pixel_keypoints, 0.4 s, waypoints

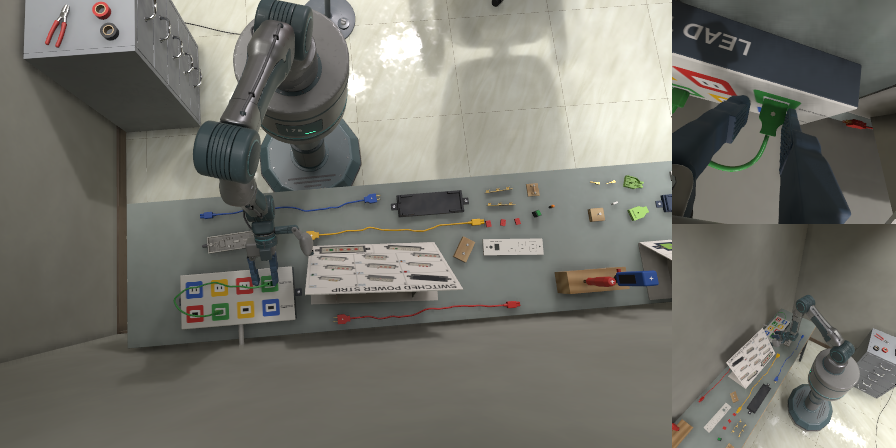R -198 176 1219, 7 89 45, 100 -9 1, 41. Base. Camera 1307, 1 -14 -99

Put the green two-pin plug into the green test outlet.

R431518480429567488448564489 B500500500
